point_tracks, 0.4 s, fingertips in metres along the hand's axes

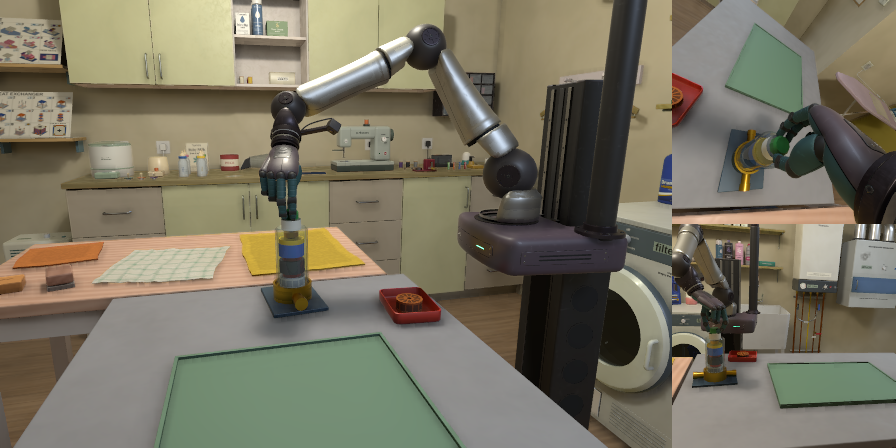R -94 -24 884, 1 97 23, -5 23 -97, 23, tips 13 27 124, 24 66 125, 6 64 124, -10 40 62, -21 40 56. Base. Camera 1187, 0 -97 -22
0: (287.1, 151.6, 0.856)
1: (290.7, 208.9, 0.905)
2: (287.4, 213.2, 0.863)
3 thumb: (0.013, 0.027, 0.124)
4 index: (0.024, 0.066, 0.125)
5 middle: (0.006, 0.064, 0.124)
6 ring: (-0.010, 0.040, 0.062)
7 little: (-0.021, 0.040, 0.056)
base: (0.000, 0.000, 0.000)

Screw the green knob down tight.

0: (287.7, 151.4, 0.857)
1: (295.8, 209.9, 0.892)
2: (283.2, 211.5, 0.877)
3 thumb: (0.017, 0.046, 0.119)
4 index: (0.022, 0.057, 0.122)
5 middle: (0.006, 0.057, 0.122)
6 ring: (-0.010, 0.041, 0.057)
7 little: (-0.021, 0.041, 0.053)
